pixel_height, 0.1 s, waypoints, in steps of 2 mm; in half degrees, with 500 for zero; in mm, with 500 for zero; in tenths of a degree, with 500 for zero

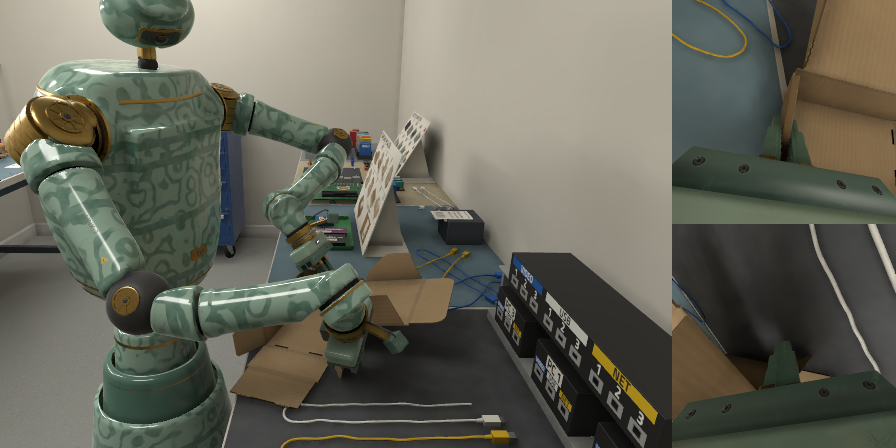R 45 500 708, 17 86 49, -28 52 -81, 0. L 8 495 971, 58 79 -21, -32 -1 -95, 9. Base. Camera 1340, 1 34 94, 100 -2 0

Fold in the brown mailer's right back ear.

R323362413494500502501 L335286421499500501496 B500500500
